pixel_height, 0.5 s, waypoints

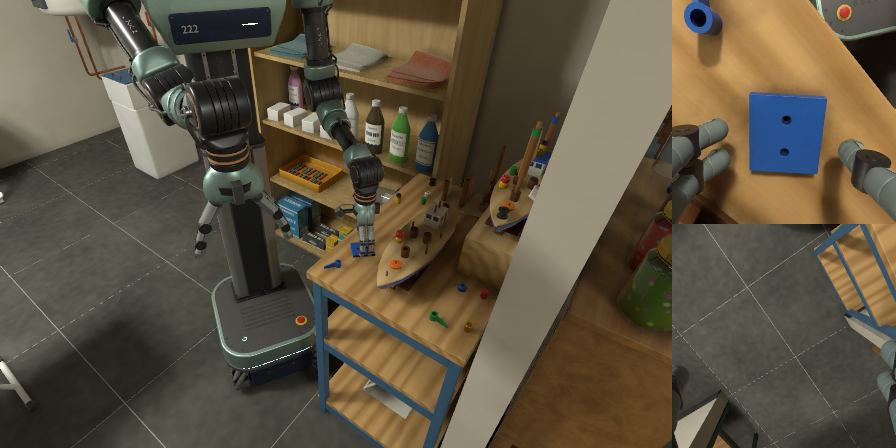R -159 432 511, 0 100 0, 92 0 38, 126, tips 0 -75 146, 12 74 147, -12 74 147. L 78 749 870, 0 100 -2, -12 2 99, 75, tips 0 47 146, 12 -46 146, -12 -45 147. Base. Camera 785, 0 62 79, 100 0 0

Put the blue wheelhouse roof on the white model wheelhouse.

R243237353i500500500m500500500 L362246014500501499501t500500500i500500500m500500500 B500500500
